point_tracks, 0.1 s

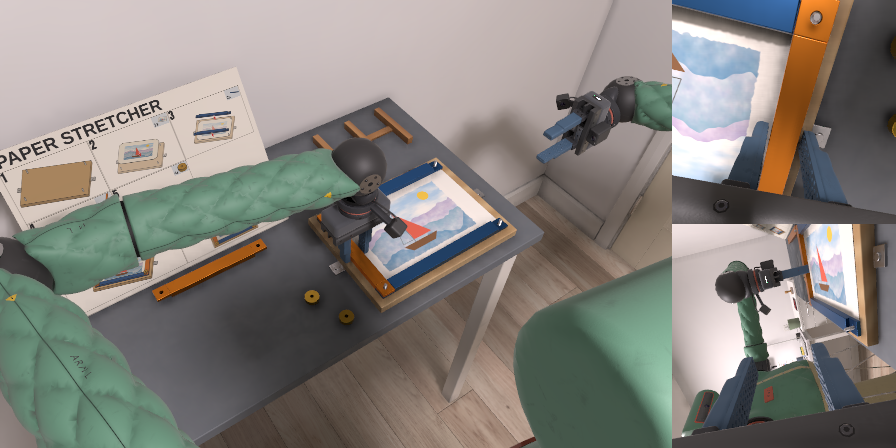R 394 -146 1049, -83 47 -29, 7 61 79, 50. L 33 48 1018, 0 65 76, -84 42 -36, 29. Base. Camera 1640, 1 -65 -76
0: (592.5, 117.3, 1.084)
1: (551.7, 130.4, 1.022)
2: (543.1, 157.5, 1.077)
10: (355.3, 204.7, 0.927)
11: (342.0, 255.4, 1.009)
12: (364.6, 243.6, 1.027)
base: (0.000, 0.000, 0.000)

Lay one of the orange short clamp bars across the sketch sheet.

0: (592.5, 117.3, 1.084)
1: (551.8, 130.4, 1.022)
2: (543.2, 157.5, 1.077)
10: (355.1, 204.7, 0.927)
11: (338.7, 257.1, 1.007)
12: (367.1, 242.2, 1.029)
